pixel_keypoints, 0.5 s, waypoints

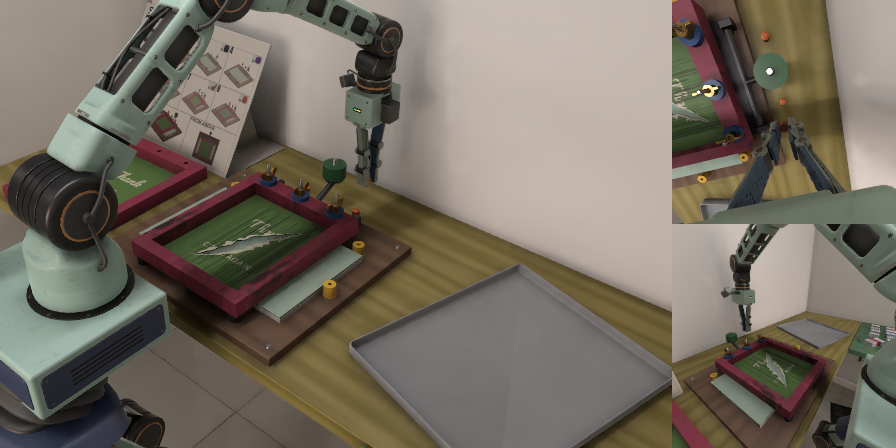R 62 -99 1405, -4 83 56, 63 -41 66, 14. Base. Camera 1621, 3 -83 -56

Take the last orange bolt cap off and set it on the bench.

R532401537525481538533474534 B500500500
